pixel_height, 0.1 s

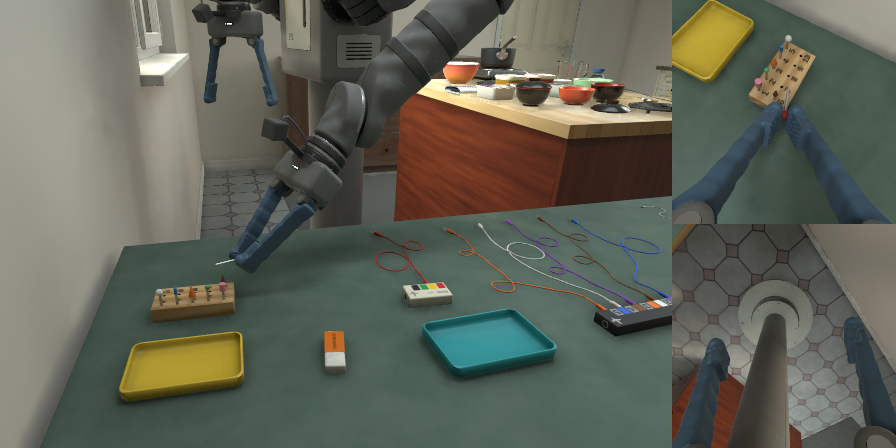R -194 126 960, 0 100 0, -96 0 27, 124. L -122 284 555, -59 71 -38, -54 0 84, 5. Camera 336, 0 39 92, 100 -1 0

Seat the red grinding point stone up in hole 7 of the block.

R239097211 L240235085509489505501
